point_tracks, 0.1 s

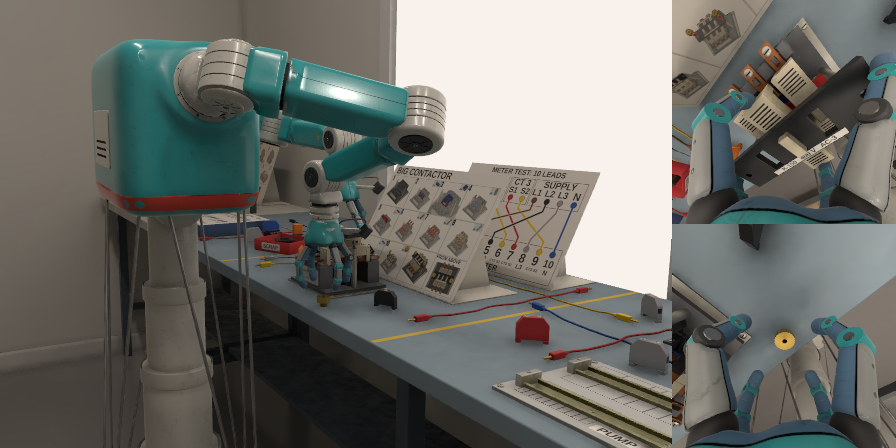R -25 115 1377, -1 99 15, -86 7 -50, 85, tips 0 -53 123, 46 0 123, 0 46 124, -45 0 123. L 12 18 1548, -1 98 18, 50 16 -85, 126, tips 0 96 108, 48 0 124, 0 -92 112, -72 0 123. Base. Camera 381, 0 -99 -15
0: (323.3, 221.3, 1.359)
1: (344.8, 275.8, 1.404)
2: (300.4, 281.5, 1.351)
3: (0.000, -0.053, 0.123)
4: (0.046, 0.000, 0.123)
5: (0.000, 0.046, 0.124)
6: (-0.045, 0.000, 0.123)
10: (340.5, 179.3, 1.526)
11: (356.6, 236.2, 1.485)
12: (324.8, 225.7, 1.610)
13: (0.000, 0.096, 0.108)
14: (0.048, 0.000, 0.124)
15: (0.000, -0.092, 0.112)
16: (-0.072, 0.000, 0.123)
base: (0.000, 0.000, 0.000)

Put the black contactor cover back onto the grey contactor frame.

0: (323.3, 221.1, 1.359)
1: (341.3, 276.2, 1.399)
2: (304.1, 281.0, 1.355)
3: (0.000, -0.044, 0.123)
4: (0.034, 0.000, 0.123)
5: (0.000, 0.035, 0.124)
6: (-0.033, 0.000, 0.123)
10: (340.4, 181.1, 1.528)
11: (356.5, 238.0, 1.487)
12: (324.8, 227.4, 1.611)
13: (0.003, 0.093, 0.111)
14: (0.019, 0.000, 0.118)
15: (0.004, -0.089, 0.114)
16: (-0.041, 0.000, 0.128)
